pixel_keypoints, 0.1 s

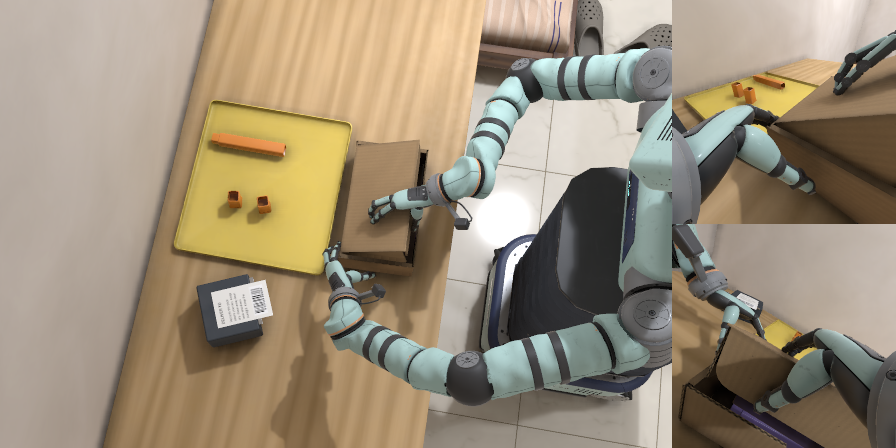R 119 -3 1756, -28 56 78, -96 -23 -18, 74, tips 13 -3 105, 18 82 106, 5 85 104. L 39 77 1788, 47 -29 83, 75 63 -21, 81, tips 12 7 104, 18 -88 104, 3 -85 105. Base. Camera 2567, -2 -30 -95

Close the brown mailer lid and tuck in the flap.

R572445503576503501539492507t502505501i499497500m498494501 L490583500535575500502532500t500501499i501508502m500499500 B500500500
